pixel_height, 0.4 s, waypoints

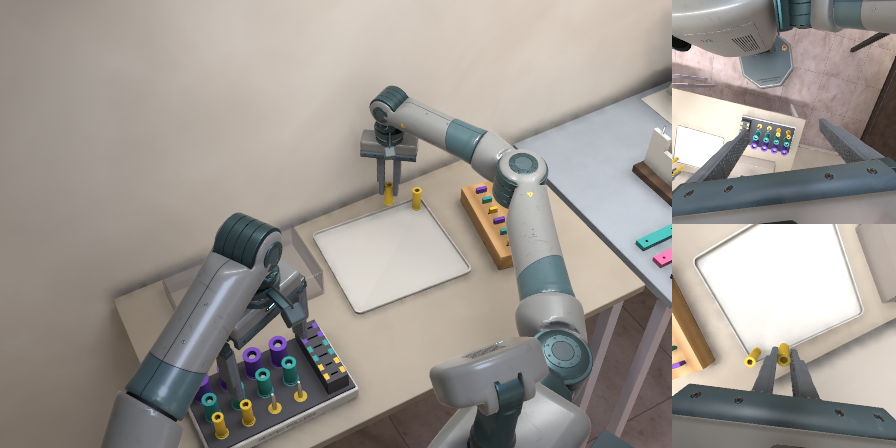R 70 1455 1448, 0 100 0, -98 0 19, 22. L -143 1062 705, 0 100 0, -65 0 -76, 128. Base. Camera 1550, -3 74 68, 100 4 0

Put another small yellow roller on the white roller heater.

R377187162500500499479 L267359488500500500500 B501500500
